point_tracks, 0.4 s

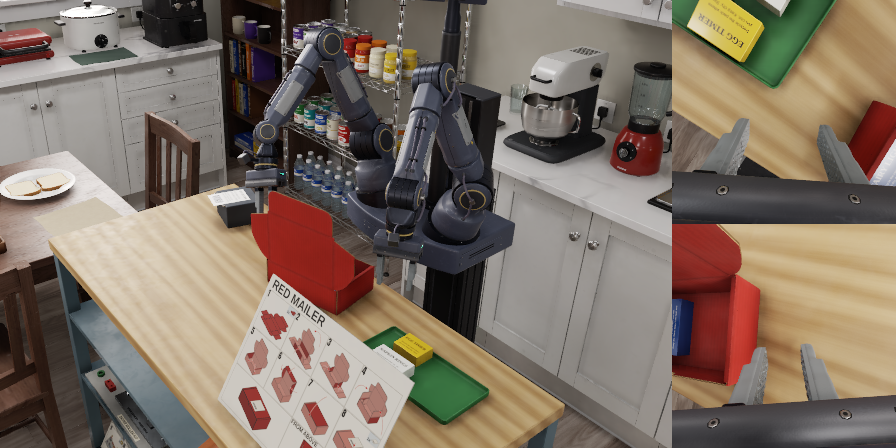R -195 -30 1996, 0 100 -5, -83 3 55, 30. L 141 139 1722, -7 93 37, -94 -18 30, 62. Base. Camera 1075, 2 -88 -48
0: (265.0, 169.5, 2.001)
1: (272.0, 212.0, 1.982)
2: (258.0, 212.7, 2.010)
10: (398.5, 234.9, 1.678)
11: (377.2, 277.3, 1.735)
12: (410.2, 284.5, 1.710)
base: (0.000, 0.000, 0.000)

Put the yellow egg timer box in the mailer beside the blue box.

0: (264.7, 169.6, 2.002)
1: (271.7, 212.2, 1.982)
2: (257.7, 212.8, 2.010)
10: (407.1, 261.5, 1.616)
11: (390.7, 312.3, 1.645)
12: (422.6, 305.2, 1.673)
